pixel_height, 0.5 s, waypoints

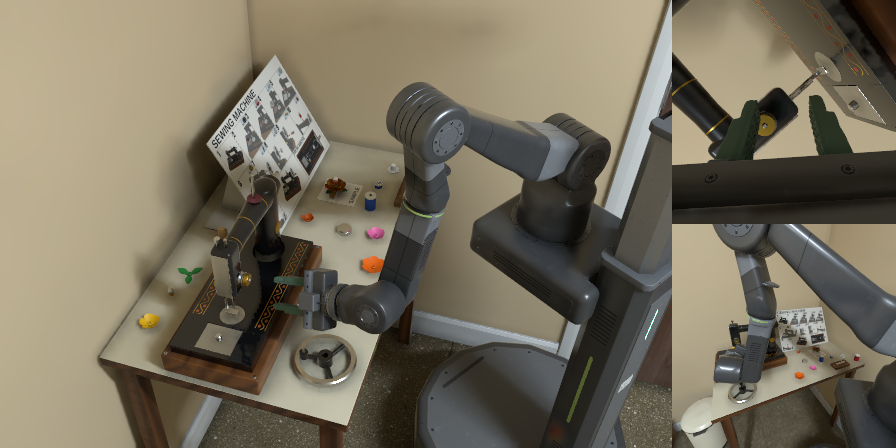R -108 1070 989, -82 34 47, -2 79 -61, 42. Base. Camera 1231, 0 67 74, 100 0 0

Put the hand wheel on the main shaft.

R295304136517491430500
